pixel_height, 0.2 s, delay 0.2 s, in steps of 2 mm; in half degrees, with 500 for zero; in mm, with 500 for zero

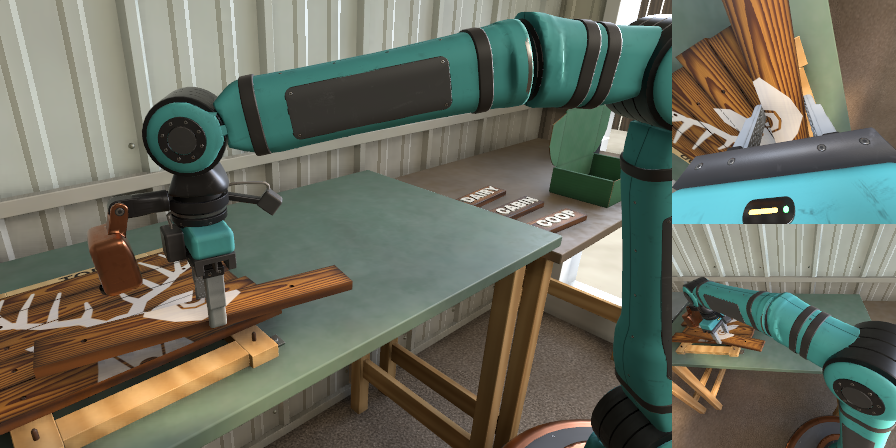R -158 342 525, 0 100 1, 48 0 -88, 54. Camera 1277, 0 40 92, 100 -1 0

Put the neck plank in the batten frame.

R168346457499478500489
